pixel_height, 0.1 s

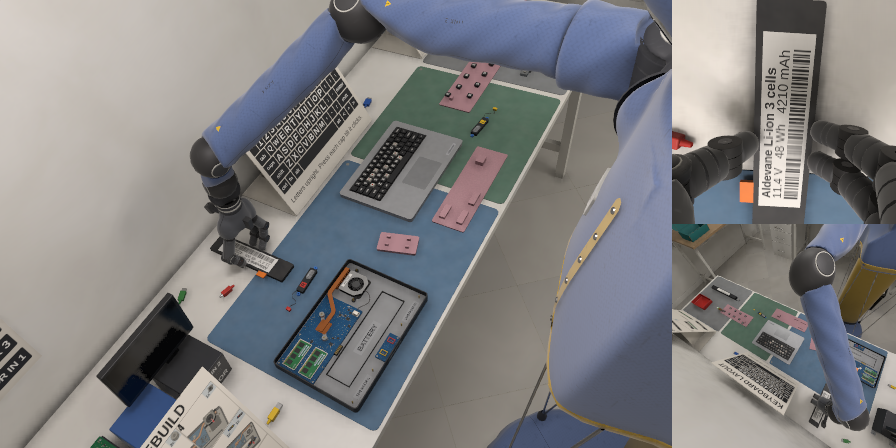R -403 1209 938, -1 100 0, 53 1 85, 44, tips 0 -34 176, 15 33 178, -15 33 178. Base. Camera 1239, -11 77 63, 99 14 0

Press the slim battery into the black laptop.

R248251027500500500499t500500500i500500500m500500500 B500500500
